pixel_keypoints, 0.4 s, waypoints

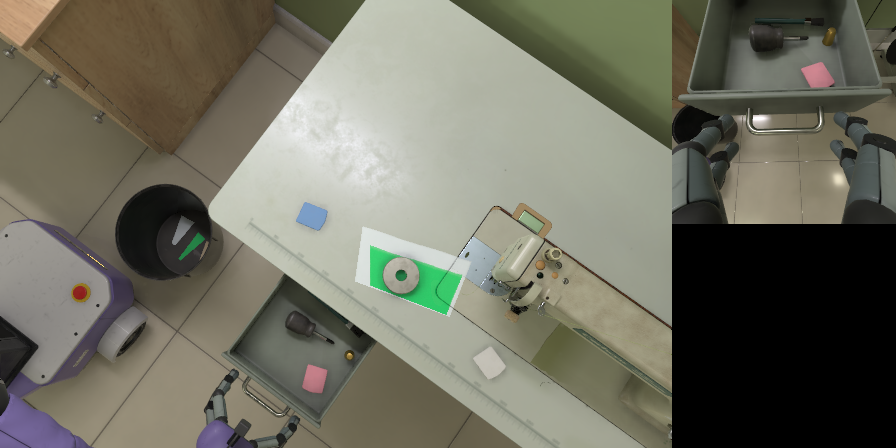R -132 309 1025, 35 -36 86, 81 59 -8, 112, tips 18 -64 147, 18 64 147, -18 64 147, -18 -64 147. Camera 1742, 0 -13 -99

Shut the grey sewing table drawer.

R390832501397726501455794501t500501499i500499500m500500500r500500500
